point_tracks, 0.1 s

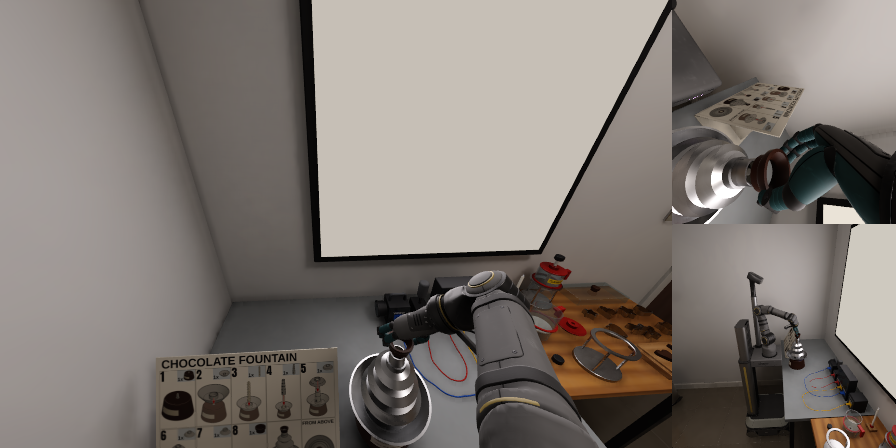R 137 247 473, 1 68 73, -100 -1 2, 47, tips 13 9 105, 18 69 105, 3 69 105. Base. Camera 783, 0 -88 -47
0: (414.1, 319.2, 0.385)
1: (415.8, 340.3, 0.472)
2: (383.8, 339.4, 0.473)
3: (0.013, 0.009, 0.105)
4: (0.018, 0.069, 0.105)
5: (0.003, 0.069, 0.105)
base: (0.000, 0.000, 0.000)

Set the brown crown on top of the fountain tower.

0: (414.5, 319.7, 0.385)
1: (412.5, 340.5, 0.473)
2: (387.6, 339.9, 0.474)
3: (0.014, 0.029, 0.102)
4: (0.018, 0.056, 0.103)
5: (0.003, 0.062, 0.104)
